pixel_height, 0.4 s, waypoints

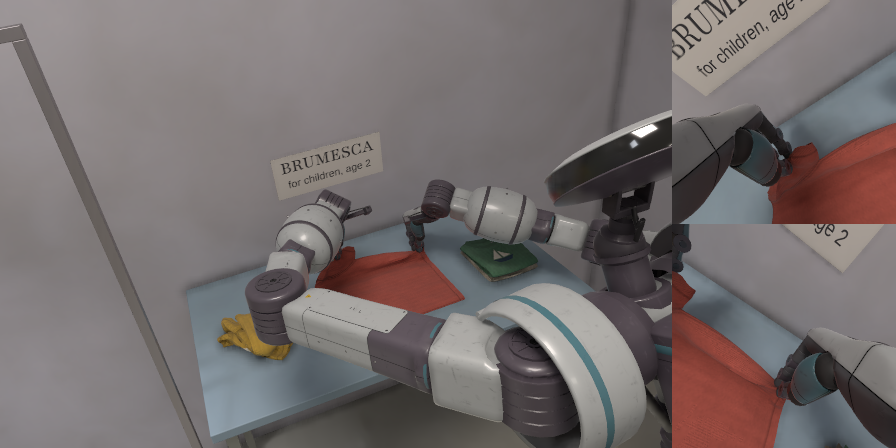R 125 979 1393, 0 100 0, -32 0 95, 0, tips 21 51 154, 31 62 155, 6 63 154. L -128 929 1333, -1 100 0, 34 0 -94, 0, tips 22 -49 153, 34 -65 155, 6 -60 153. Base. Camera 1030, -7 53 85, 99 13 0

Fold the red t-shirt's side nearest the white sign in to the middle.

R418245054500500500500t504534485i497476489m501490495 L338256107499500500500t504469486i495521490m501507496
